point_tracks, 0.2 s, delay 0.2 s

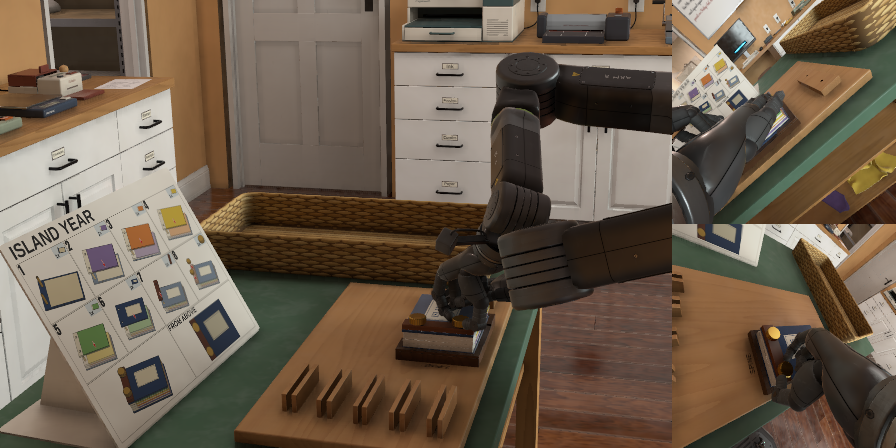R 179 149 1523, 3 96 29, -50 -24 83, 14, tips 17 27 106, 18 66 109, 7 45 62, -10 42 56, -22 42 51. L 257 169 1618, -22 88 41, 85 38 -36, 31, tips 55 -104 75, 27 -144 96, 5 -155 99, -17 -146 97, -40 -123 85. Base. Camera 667, -3 -96 -29
0: (459.6, 247.1, 1.488)
1: (466.0, 329.6, 1.509)
2: (452.2, 322.1, 1.537)
3: (0.017, 0.027, 0.106)
4: (0.018, 0.066, 0.109)
5: (0.007, 0.045, 0.062)
6: (-0.010, 0.042, 0.056)
7: (-0.022, 0.042, 0.051)
10: (525.2, 265.6, 1.569)
11: (517.2, 340.2, 1.609)
12: (487.4, 326.4, 1.627)
13: (0.055, -0.104, 0.075)
14: (0.027, -0.144, 0.096)
15: (0.005, -0.155, 0.099)
16: (-0.017, -0.146, 0.097)
17: (-0.040, -0.123, 0.085)
base: (0.000, 0.000, 0.000)

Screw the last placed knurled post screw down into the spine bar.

0: (459.5, 247.1, 1.490)
1: (472.8, 326.0, 1.522)
2: (445.8, 325.5, 1.527)
3: (0.017, 0.023, 0.106)
4: (0.018, 0.071, 0.108)
5: (0.007, 0.043, 0.071)
6: (-0.010, 0.041, 0.062)
7: (-0.021, 0.040, 0.056)
10: (525.1, 265.9, 1.570)
11: (516.6, 340.2, 1.610)
12: (488.7, 327.5, 1.627)
13: (0.056, -0.104, 0.075)
14: (0.027, -0.141, 0.100)
15: (0.005, -0.149, 0.106)
16: (-0.017, -0.144, 0.098)
